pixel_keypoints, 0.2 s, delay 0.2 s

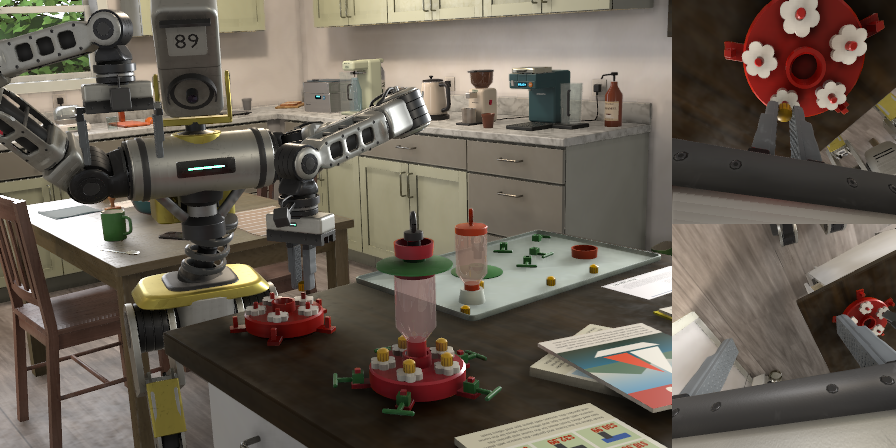R -361 -119 1422, 5 97 22, 93 -13 34, 110. L -57 100 1443, 4 98 22, -86 -8 50, 15. Base. Camera 486, -5 -97 -22

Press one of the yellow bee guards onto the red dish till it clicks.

R281288500 L464502504461601503474604505
